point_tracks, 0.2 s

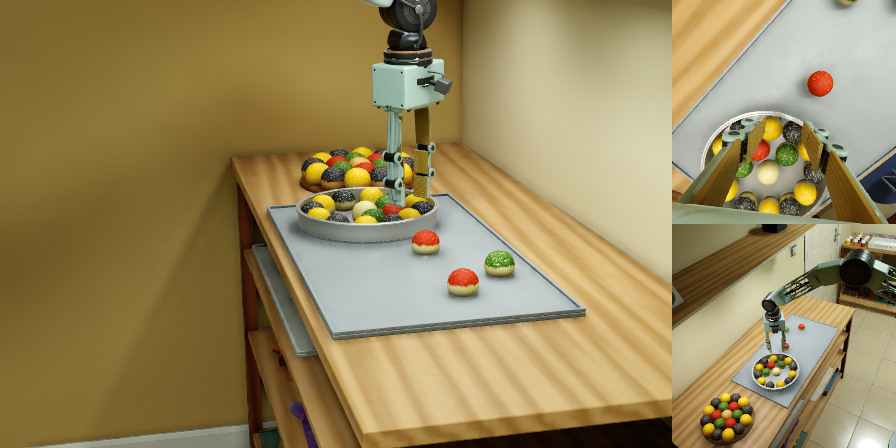R 139 -66 2111, 3 96 29, -66 23 -71, 64. Base. Camera 630, -2 -96 -28
0: (407.8, 125.5, 2.077)
1: (421.9, 183.4, 2.141)
2: (394.7, 192.8, 2.081)
base: (0.000, 0.000, 0.000)

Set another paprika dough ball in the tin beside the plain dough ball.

0: (413.4, 128.7, 2.041)
1: (430.0, 188.3, 2.100)
2: (397.5, 196.6, 2.049)
